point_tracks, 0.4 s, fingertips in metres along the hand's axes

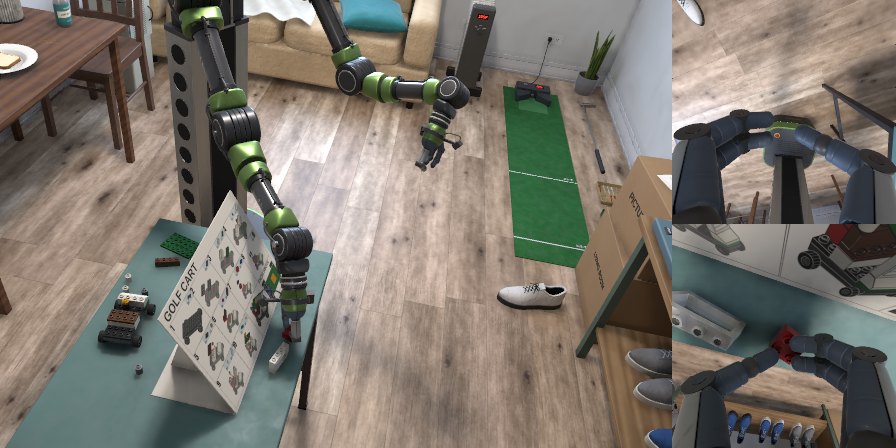R -107 259 1418, -9 76 64, -20 -65 74, 11, tips 0 -14 130, 12 14 131, -12 14 131. L 271 -167 1762, -10 76 64, -57 48 -66, 20, tips 0 19 129, 12 -18 131, -12 -18 131. Base. Camera 1142, 10 -76 -64
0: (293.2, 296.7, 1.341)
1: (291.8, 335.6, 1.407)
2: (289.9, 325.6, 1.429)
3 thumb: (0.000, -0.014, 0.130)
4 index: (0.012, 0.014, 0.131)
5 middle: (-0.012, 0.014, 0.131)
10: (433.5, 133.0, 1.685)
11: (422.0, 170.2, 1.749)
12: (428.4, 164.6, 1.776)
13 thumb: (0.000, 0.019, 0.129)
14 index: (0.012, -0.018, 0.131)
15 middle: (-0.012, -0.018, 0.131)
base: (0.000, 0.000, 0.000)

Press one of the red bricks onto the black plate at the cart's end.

0: (293.1, 291.1, 1.327)
1: (291.2, 328.9, 1.396)
2: (290.0, 322.4, 1.411)
3 thumb: (0.000, -0.009, 0.126)
4 index: (0.012, 0.010, 0.128)
5 middle: (-0.012, 0.010, 0.128)
10: (433.6, 133.2, 1.685)
11: (422.1, 170.4, 1.749)
12: (428.5, 164.7, 1.776)
